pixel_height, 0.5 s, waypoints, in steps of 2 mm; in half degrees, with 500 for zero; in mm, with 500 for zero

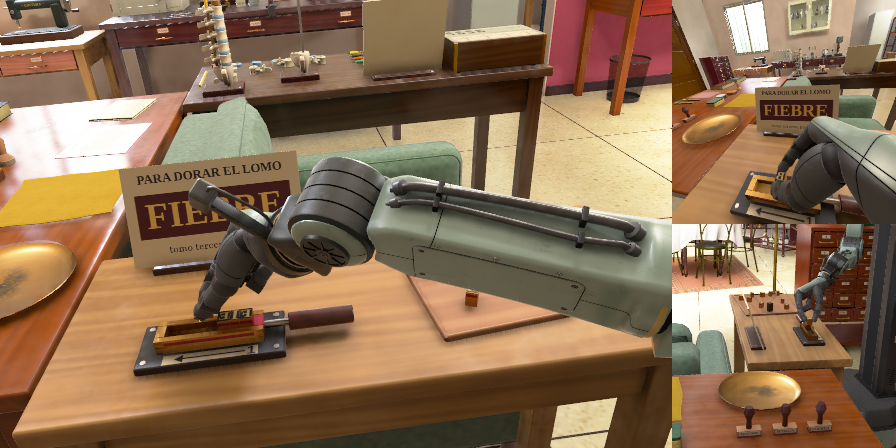R -175 360 491, -64 77 -1, -2 0 100, 6, tips 20 39 149, 21 72 150, 8 54 75, -13 51 68. Camera 1213, -4 49 87, 100 7 0

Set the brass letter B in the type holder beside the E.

R208298425498499500494t501510498i501492498m500500500r500500500
